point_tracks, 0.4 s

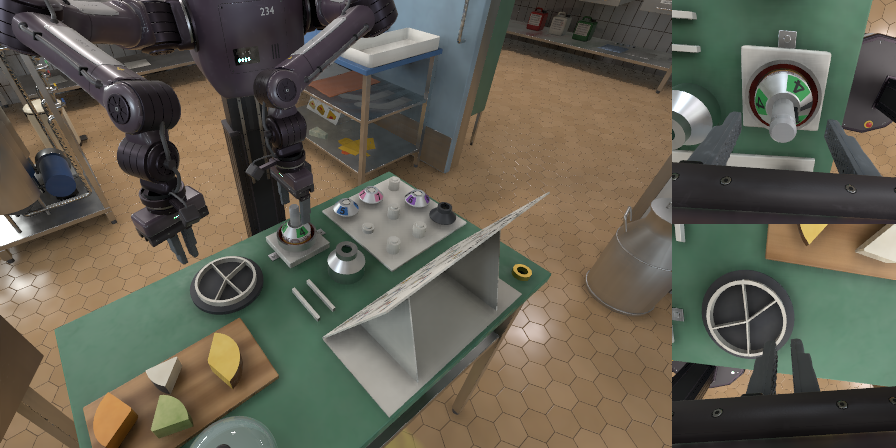R -283 56 687, 0 75 66, -63 52 -58, 13. L -98 -37 862, 1 74 67, -60 -53 60, 81. Base. Camera 1505, 0 -75 -67
0: (166.5, 202.8, 0.608)
1: (193.5, 247.8, 0.697)
2: (178.5, 257.5, 0.678)
10: (289.2, 164.8, 0.782)
11: (283.2, 197.3, 0.892)
12: (305.7, 218.7, 0.832)
base: (0.000, 0.000, 0.000)

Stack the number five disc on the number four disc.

0: (166.8, 202.3, 0.608)
1: (193.8, 247.3, 0.697)
2: (178.8, 257.1, 0.678)
10: (320.2, 139.6, 0.809)
11: (318.3, 171.7, 0.927)
12: (325.7, 196.0, 0.852)
